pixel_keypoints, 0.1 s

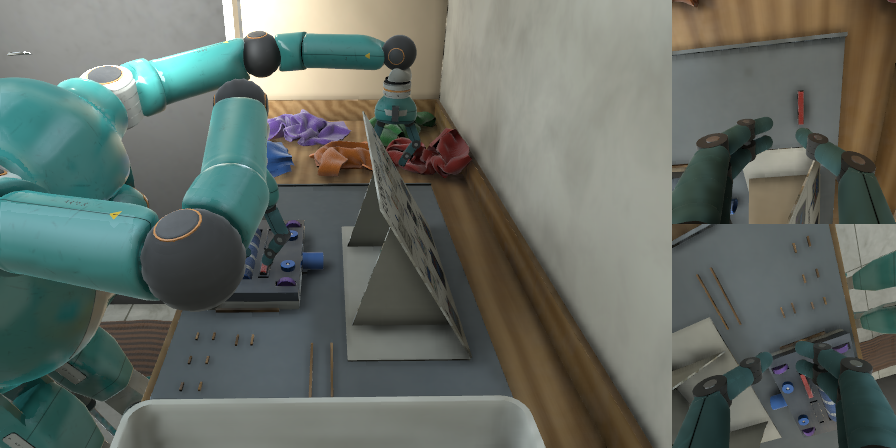R -126 47 848, 0 87 49, -95 -15 27, 24, tips 0 -21 145, 12 20 146, -12 20 147. L 130 -147 1245, 0 88 48, 99 7 -11, 24, tips 0 21 145, 12 -20 147, -12 -20 147. Base. Camera 606, 0 -87 -49

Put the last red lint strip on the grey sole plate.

R406466432427582432399570441t500500500i500500500m500500500 L569348513577423513555422512t500501500i500500500m500500500 B500500500
